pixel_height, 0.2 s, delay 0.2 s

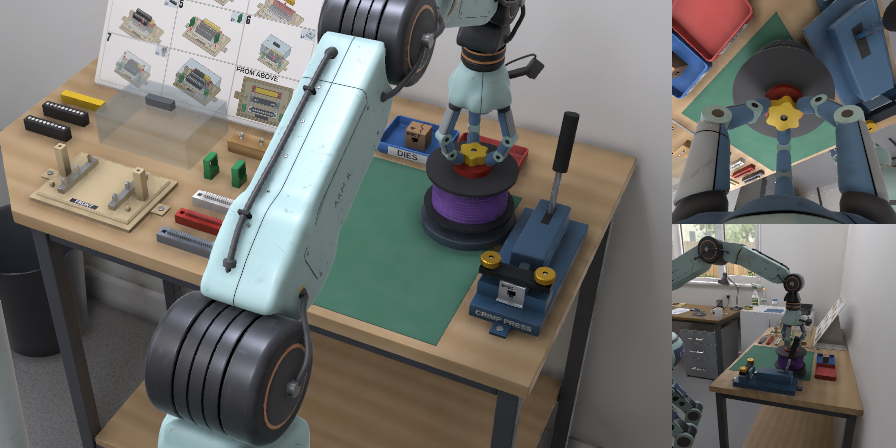R 196 893 1269, 0 100 1, -7 1 -100, 34, tips 0 -25 146, 22 12 146, -22 12 146. Base. Camera 1024, 0 63 78, 100 0 0

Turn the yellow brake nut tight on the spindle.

R473150132500524500485t500507498i491495497m509493496 B500500500
